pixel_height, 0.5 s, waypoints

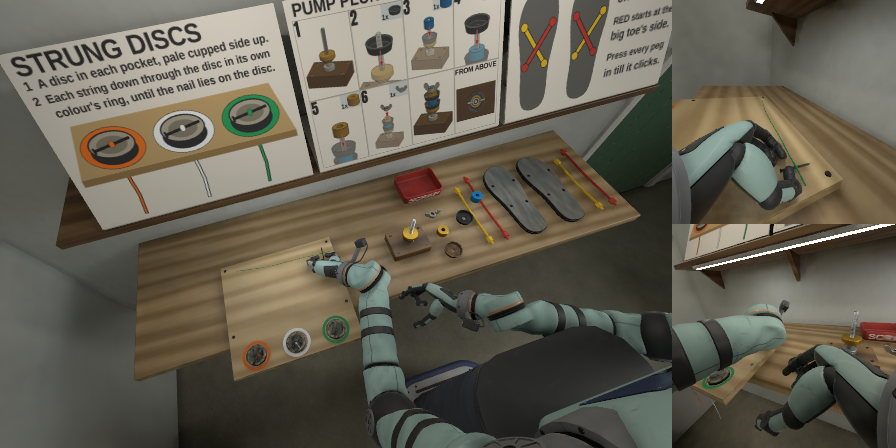R 141 739 231, -71 65 -28, -36 0 93, 39, tips 13 4 105, 12 75 105, 5 37 62. L -75 799 407, -17 64 75, 97 0 22, 5, tips 15 -26 90, 15 -53 92, 6 -36 62. Base. Camera 802, -4 84 54, 100 4 0

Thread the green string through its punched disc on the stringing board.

R409309063500500500501t500500500i501500500m500499500 L321255000500500500501t500500500i500500500m499499501 B500500500
